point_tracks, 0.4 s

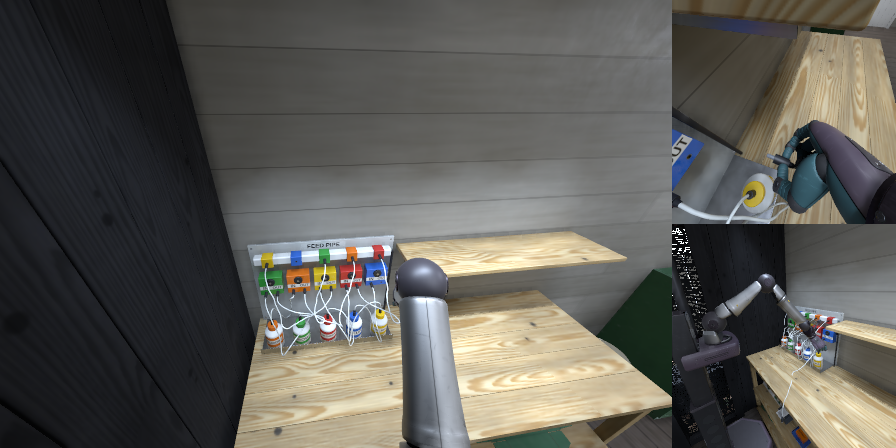R 274 358 980, -33 48 81, 94 22 26, 1, tips 18 35 106, 19 57 108, 7 45 63, -10 42 56, -22 42 51. Base. Camera 1011, 0 -88 -47
0: (414.8, 299.2, 0.882)
1: (395.7, 304.5, 0.977)
2: (399.8, 305.0, 0.982)
3: (0.018, 0.035, 0.106)
4: (0.019, 0.057, 0.108)
5: (0.007, 0.045, 0.063)
6: (-0.010, 0.042, 0.056)
7: (-0.022, 0.042, 0.051)
base: (0.000, 0.000, 0.000)

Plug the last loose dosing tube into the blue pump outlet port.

0: (399.8, 284.2, 0.969)
1: (380.4, 289.2, 1.058)
2: (383.8, 290.4, 1.064)
3: (0.020, 0.055, 0.093)
4: (0.023, 0.038, 0.094)
6: (-0.011, 0.042, 0.057)
